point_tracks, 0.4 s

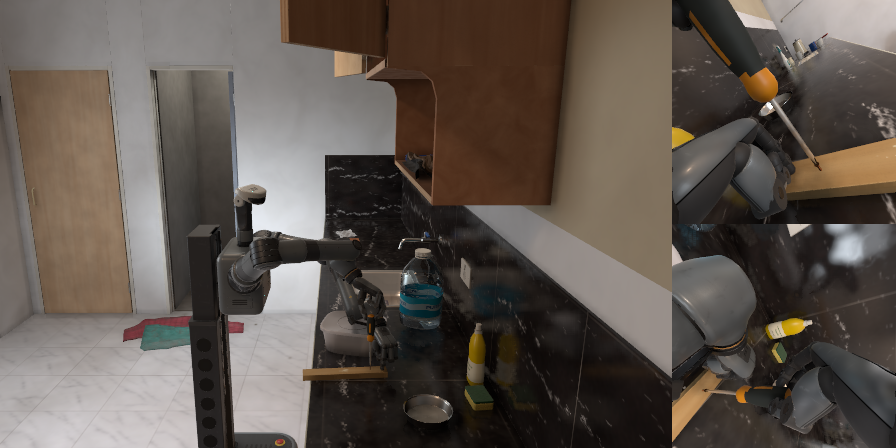R 122 320 1773, -2 95 -31, 100 1 -2, 18, tips 20 29 123, 25 63 124, 6 64 124, -14 43 56. L 170 506 1821, 2 100 1, -46 1 89, 0, tips 24 -44 81, 23 -47 124, 6 -44 75, -13 -40 67. Camera 961, 0 -97 -24
0: (369.9, 281.1, 1.810)
1: (364.6, 315.1, 1.773)
2: (375.5, 315.3, 1.772)
3: (0.020, 0.029, 0.123)
4: (0.025, 0.063, 0.124)
5: (0.006, 0.064, 0.124)
6: (-0.014, 0.043, 0.056)
10: (381.9, 331.3, 1.821)
11: (381.2, 364.2, 1.830)
12: (384.2, 365.6, 1.812)
13: (0.024, -0.044, 0.081)
14: (0.023, -0.047, 0.124)
15: (0.006, -0.044, 0.075)
16: (-0.013, -0.040, 0.067)

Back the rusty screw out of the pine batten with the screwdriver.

0: (385.7, 283.9, 1.788)
1: (369.2, 314.3, 1.782)
2: (373.8, 316.5, 1.765)
3: (0.024, 0.070, 0.102)
4: (0.023, 0.043, 0.115)
5: (0.006, 0.041, 0.113)
6: (-0.013, 0.042, 0.057)
10: (381.8, 332.6, 1.822)
11: (380.9, 365.5, 1.833)
12: (384.0, 366.9, 1.815)
13: (0.023, -0.044, 0.080)
14: (0.024, -0.045, 0.123)
